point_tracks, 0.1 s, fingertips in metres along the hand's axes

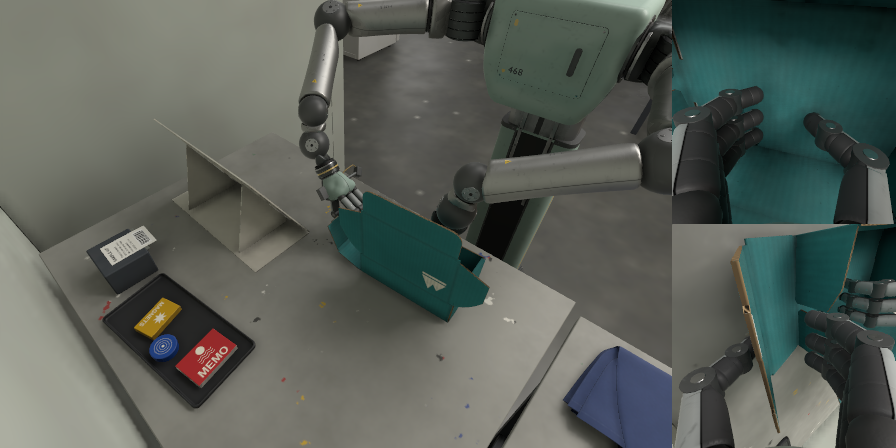R 51 1 1014, 45 87 21, 58 -11 -80, 42, tips 0 -31 145, 23 28 147, 0 28 146, -23 28 147. L 200 116 945, -18 62 77, 76 58 -29, 38, tips 0 28 144, 23 -28 146, 0 -28 146, -23 -28 146. Base. Camera 1583, -3 -70 -71
0: (333.7, 183.0, 0.989)
1: (347.2, 224.5, 1.039)
2: (361.8, 222.0, 0.989)
3 thumb: (0.000, -0.031, 0.145)
4 index: (0.023, 0.028, 0.147)
5 middle: (0.000, 0.028, 0.146)
6 ring: (-0.023, 0.028, 0.147)
10: (434.3, 241.9, 0.853)
11: (425.9, 277.6, 0.936)
12: (406.4, 263.0, 0.953)
13 thumb: (0.000, 0.028, 0.144)
14 index: (0.023, -0.028, 0.146)
15 middle: (0.000, -0.028, 0.146)
16 ring: (-0.023, -0.028, 0.146)
base: (0.000, 0.000, 0.000)

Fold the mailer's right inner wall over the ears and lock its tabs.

0: (337.1, 179.8, 0.969)
1: (351.0, 222.2, 1.018)
2: (365.6, 219.5, 0.970)
3 thumb: (0.000, -0.029, 0.144)
4 index: (0.023, 0.028, 0.146)
10: (434.7, 247.2, 0.863)
11: (427.6, 283.1, 0.946)
12: (404.2, 264.9, 0.966)
13 thumb: (0.000, 0.042, 0.147)
